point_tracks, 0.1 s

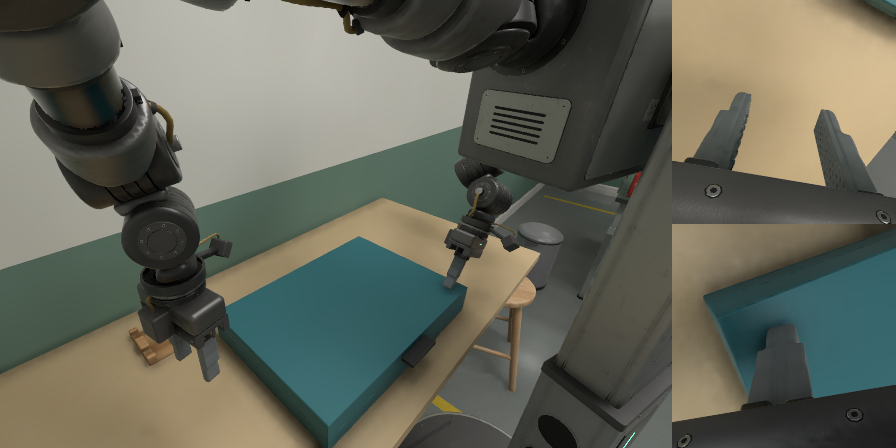R 256 132 757, -37 92 14, -60 -12 -79, 0. L -191 186 460, -2 88 47, 84 27 -48, 50. Base. Camera 546, 2 -88 -47
0: (471.2, 232.9, 0.740)
1: (450.0, 281.5, 0.765)
2: (447.1, 281.7, 0.749)
10: (177.6, 289.0, 0.404)
11: (212.2, 370.7, 0.443)
12: (179.6, 347.1, 0.477)
base: (0.000, 0.000, 0.000)

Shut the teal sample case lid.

0: (472.0, 228.3, 0.737)
1: (451.1, 277.3, 0.762)
2: (447.6, 277.4, 0.744)
10: (176.8, 289.6, 0.404)
11: (211.5, 371.2, 0.443)
12: (179.0, 347.6, 0.477)
